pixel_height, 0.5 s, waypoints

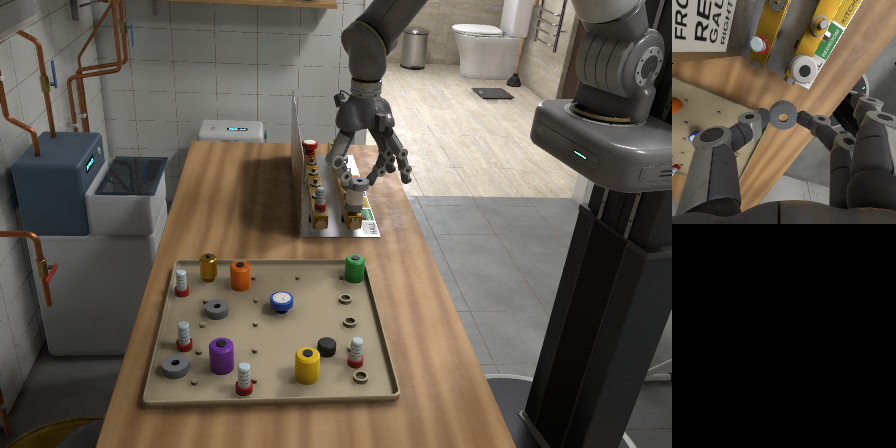R 81 517 1176, 2 100 0, 87 -2 49, 34, tips 0 -30 176, 30 96 176, 0 27 178, -30 95 176. Base. Camera 677, 3 47 88, 100 -6 0

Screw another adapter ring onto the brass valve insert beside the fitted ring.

R349143159500493500485t500511497i500500500m500482494r500501500 B500500500
